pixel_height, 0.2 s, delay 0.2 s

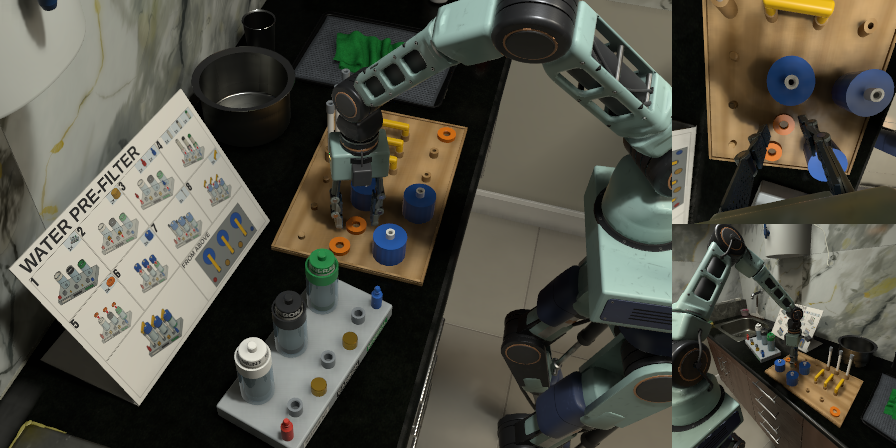R 40 1040 927, 0 100 1, 99 0 10, 51. Base. Camera 1082, 0 75 66, 100 0 0

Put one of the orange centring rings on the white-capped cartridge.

R356218031500500500500
